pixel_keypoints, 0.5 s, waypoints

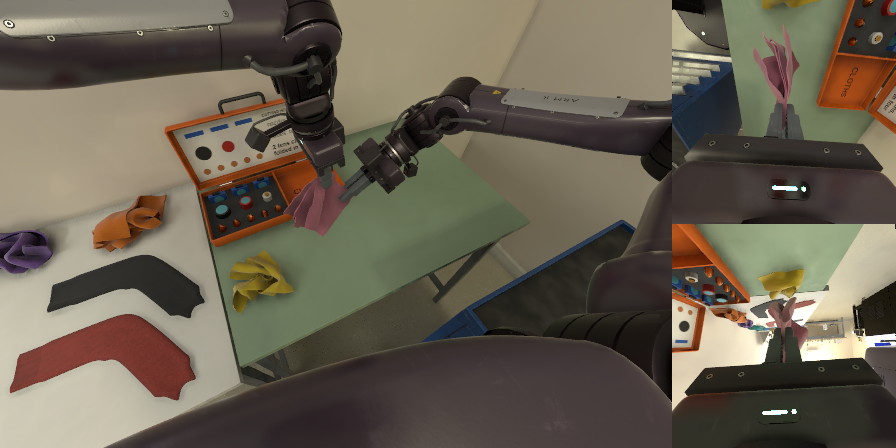R 17 -63 557, -75 62 25, 44 74 -51, 4. L -22 -86 498, 11 52 85, -45 -74 51, 4. Base. Head -16 54. Camera 640, 0 -58 -82

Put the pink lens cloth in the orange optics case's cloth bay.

R536361446508424543511432552 L457375601479424587483434597 B500500500 E500500
